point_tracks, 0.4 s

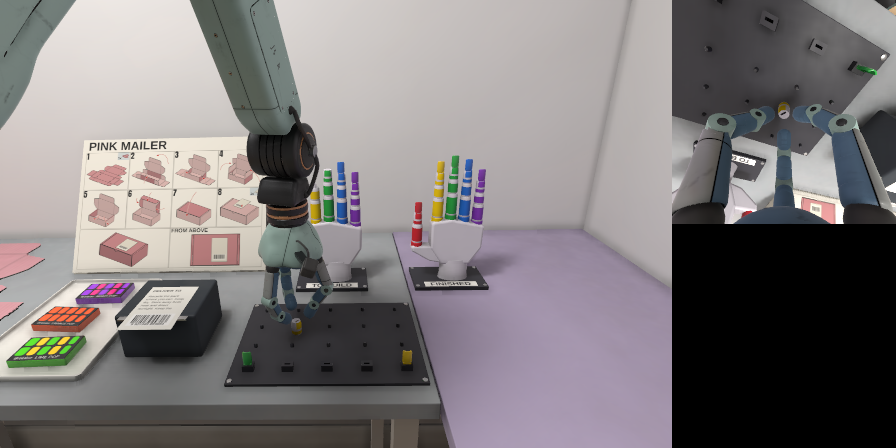R -64 134 631, 3 93 37, -99 -2 14, 25, tips 0 -21 146, 18 10 146, -18 10 146. Base. Camera 400, -3 -93 -36
0: (288.8, 238.1, 0.587)
1: (308.3, 308.5, 0.628)
2: (280.3, 307.1, 0.634)
3: (0.000, -0.021, 0.146)
4: (0.018, 0.010, 0.146)
5: (-0.018, 0.010, 0.146)
base: (0.000, 0.000, 0.000)

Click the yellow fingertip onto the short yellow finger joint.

0: (290.2, 251.0, 0.595)
1: (309.4, 319.7, 0.636)
2: (281.7, 318.1, 0.642)
